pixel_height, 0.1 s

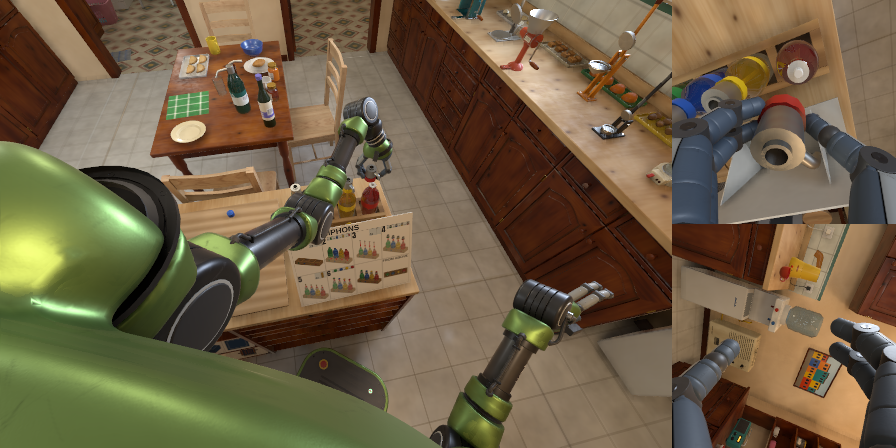R 605 634 164, 94 24 25, 13 -90 41, 80, tips 0 -49 146, 12 48 147, -12 48 147. L 122 676 626, -6 100 1, 96 6 -26, 33, tips 0 25 145, 12 -24 146, -12 -25 147. Base. Camera 965, 0 85 53, 100 0 0

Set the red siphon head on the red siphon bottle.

R586304331500500500501t500501500i500501500m500501500 L374178259500507500485t500479493i500516495m500519494 B500500500
